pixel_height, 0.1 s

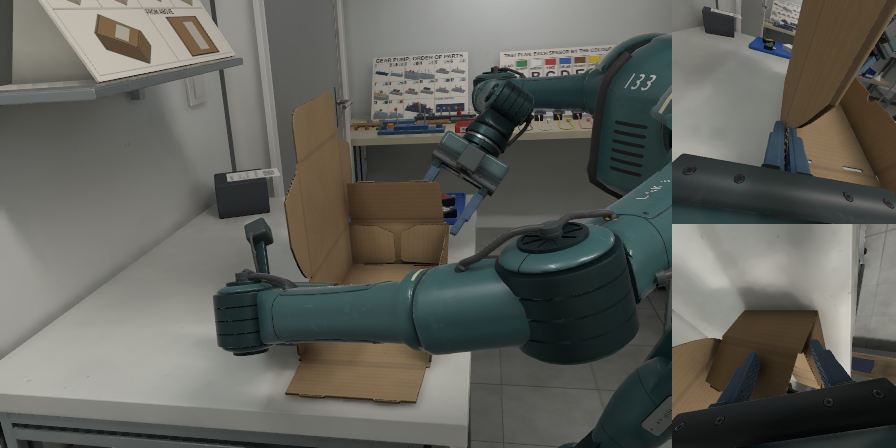R 132 302 937, -61 74 -28, 78 52 -34, 64. L -57 336 743, 24 33 91, 97 -2 -25, 3. Base. Camera 387, -2 31 95, 100 8 0

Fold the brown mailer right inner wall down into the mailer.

R429214086503493501497 L313296049499502500497 B500500500
